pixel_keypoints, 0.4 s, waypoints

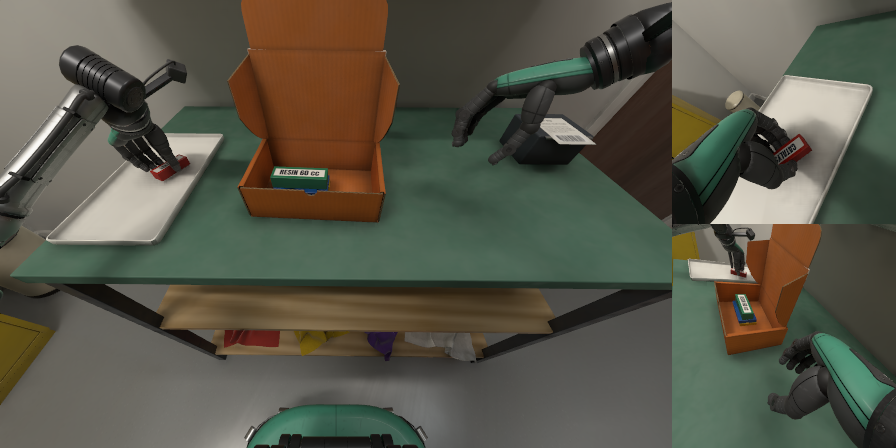R 228 -124 360, -30 75 59, -70 -59 40, 45, tips 15 17 124, 21 77 125, 4 76 125, -12 77 122, -28 80 109. L -374 -136 506, 7 58 81, 82 43 -37, 21, tips 16 -29 124, 21 -66 125, 4 -64 125, -13 -62 121, -27 -63 109. Base. Head 0 33. Camera 1147, 0 -64 -77

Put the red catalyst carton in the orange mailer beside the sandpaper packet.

R702252499t500500500i501500500m500501500r500500500l500500500 L273291415327385437320380427t500488497i500508498m500506498r501501500l500500500 B500500500
